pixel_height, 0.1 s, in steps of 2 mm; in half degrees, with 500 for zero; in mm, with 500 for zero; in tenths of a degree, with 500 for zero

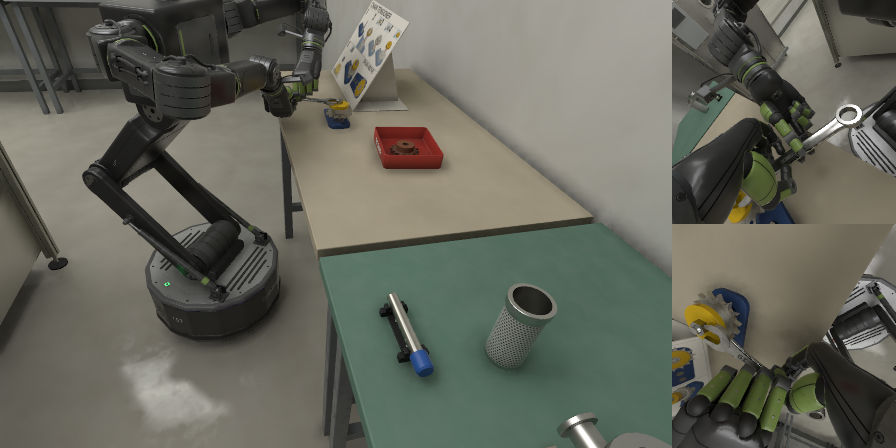R -114 407 1127, 16 12 98, 3 99 -12, 1, tips 15 38 124, 24 54 126, 6 54 125, -11 43 56, -22 42 51. L -81 412 1121, 3 100 0, 24 -1 97, 7, tips 18 -31 106, 18 -62 108, 6 -44 69, -10 -40 61, -21 -39 55. Base. Camera 1325, 3 61 79, 100 -4 0

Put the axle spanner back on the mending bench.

R291096459500500500499t500505498i498495498m500498498r500500500l501500500 L302100456500500500493t500498499i501505498m501500497r500500498l500499498 B500500500
